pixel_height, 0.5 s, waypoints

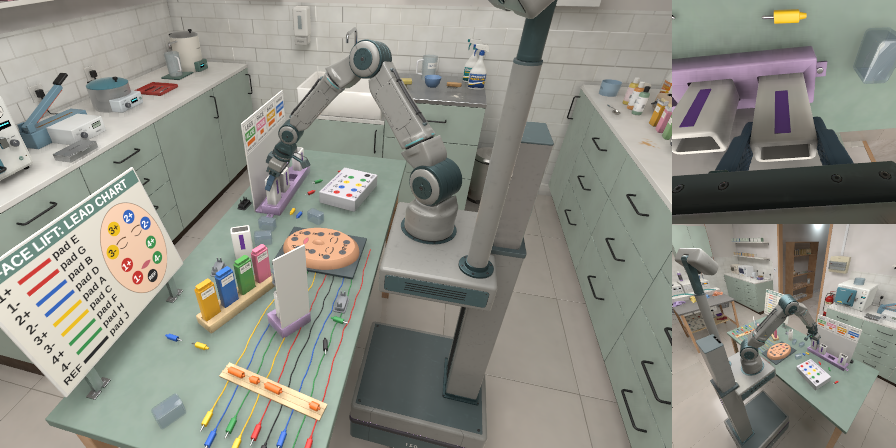R -239 721 1274, -39 91 11, -26 0 -97, 58. Base. Camera 831, -1 58 81, 100 1 0

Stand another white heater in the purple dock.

R271186095500500500490 B500500500
